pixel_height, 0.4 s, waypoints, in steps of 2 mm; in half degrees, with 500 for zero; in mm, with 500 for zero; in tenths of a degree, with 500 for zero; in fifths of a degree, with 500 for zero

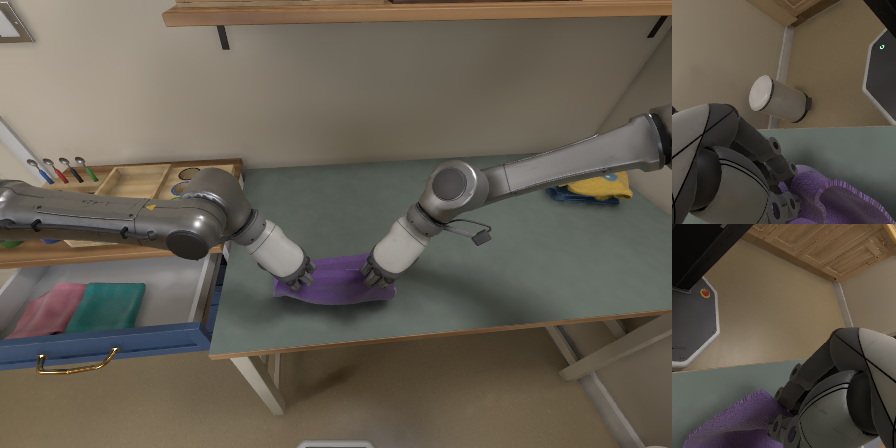R 94 488 323, -15 94 30, -70 11 -70, 0, tips 19 50 131, 23 61 136, 7 60 134, -11 55 131. L -88 491 325, 12 92 37, -80 -13 59, 0, tips 18 -49 132, 27 -64 137, 6 -62 136, -11 -55 131. Base. Head 0 46. Camera 1401, 0 72 69, 100 0 0

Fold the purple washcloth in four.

R381282451498499500500t503528484i498476489m500490495r500500500 L292282449499500500501t503470484i494524489m500513494r500499500 B500500500 E501498
